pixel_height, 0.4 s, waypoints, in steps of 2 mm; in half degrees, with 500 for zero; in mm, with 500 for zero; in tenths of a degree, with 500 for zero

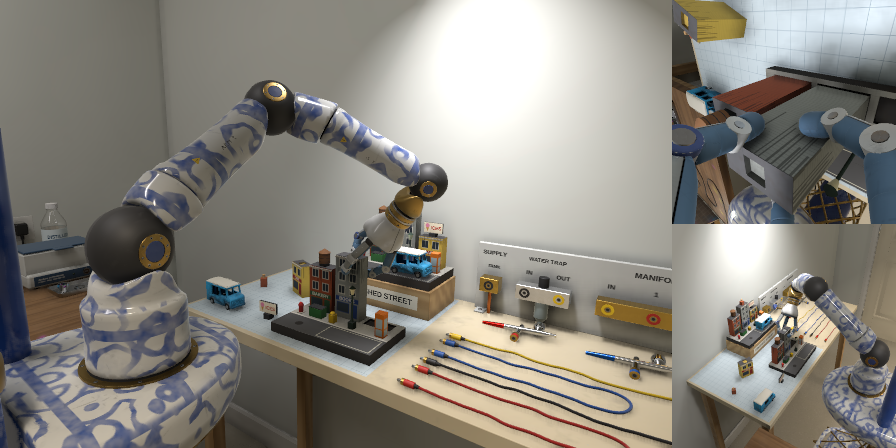R 46 269 889, -52 78 34, 25 53 -81, 37, tips 0 -25 146, 21 9 145, -27 14 147. Base. Camera 1206, 0 19 98, 100 -1 0

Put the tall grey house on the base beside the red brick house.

R354262473499500501486t500504498i497501500m510496497 B500500500
